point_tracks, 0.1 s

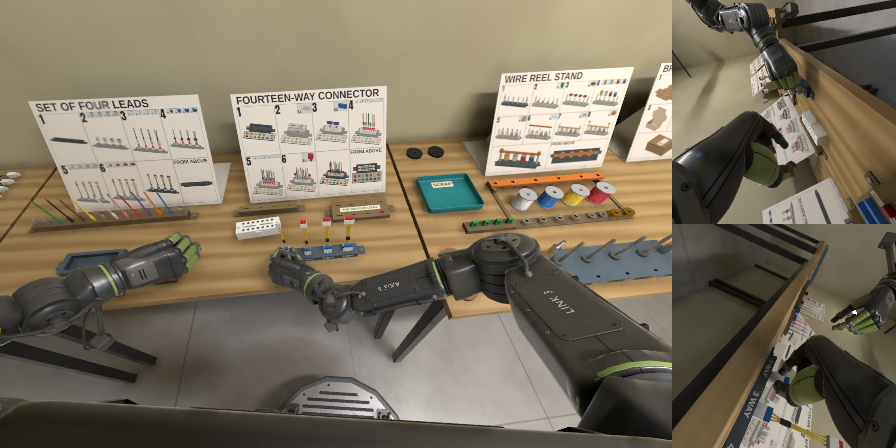R -124 72 679, -14 -56 82, -99 12 -9, 1, tips 15 36 124, 16 58 125, 7 45 62, -10 43 56, -22 42 51. L -324 50 580, -4 -40 92, -100 7 -1, 12, tips 15 -28 124, 16 -66 126, 6 -43 74, -10 -41 66, -21 -39 60. Base. Head 3 53. Camera 1421, 0 -61 -80
0: (285.9, 287.5, 0.581)
1: (290.2, 251.1, 0.680)
2: (282.0, 252.2, 0.678)
3: (0.015, 0.036, 0.124)
4: (0.016, 0.058, 0.125)
5: (0.007, 0.045, 0.062)
6: (-0.010, 0.043, 0.056)
7: (-0.022, 0.042, 0.051)
10: (152.2, 278.6, 0.470)
11: (177.5, 246.5, 0.580)
12: (192.3, 245.5, 0.580)
13: (0.015, -0.028, 0.124)
14: (0.016, -0.066, 0.126)
15: (0.006, -0.043, 0.074)
16: (-0.010, -0.041, 0.066)
17: (-0.021, -0.039, 0.060)
base: (0.000, 0.000, 0.000)
head: (0.052, 0.919)

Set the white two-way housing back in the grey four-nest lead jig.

0: (285.9, 288.3, 0.584)
1: (290.2, 251.7, 0.682)
2: (282.3, 252.7, 0.680)
3: (0.016, 0.050, 0.119)
4: (0.019, 0.043, 0.119)
6: (-0.011, 0.044, 0.055)
10: (152.3, 278.6, 0.470)
11: (177.7, 246.5, 0.580)
12: (192.3, 245.5, 0.580)
14: (0.015, -0.066, 0.126)
